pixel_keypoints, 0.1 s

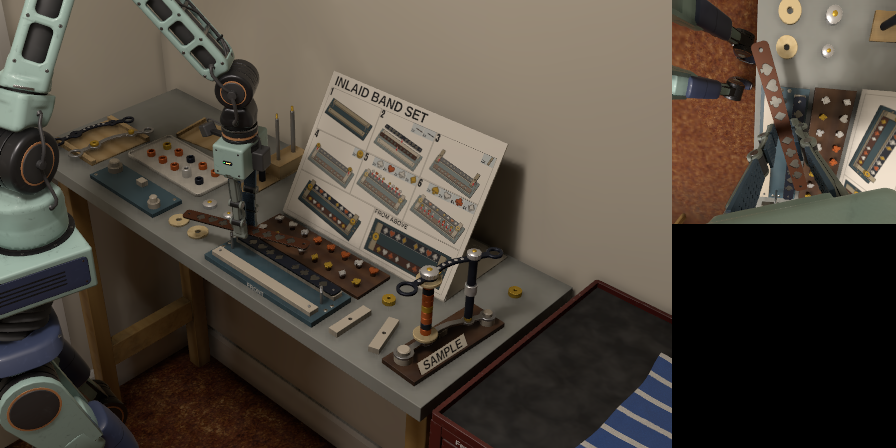R -167 -4 1791, -1 82 57, 41 -52 75, 25. Base. Camera 1093, 0 -83 -56

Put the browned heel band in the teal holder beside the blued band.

R413435479409527482424513477 B500500500
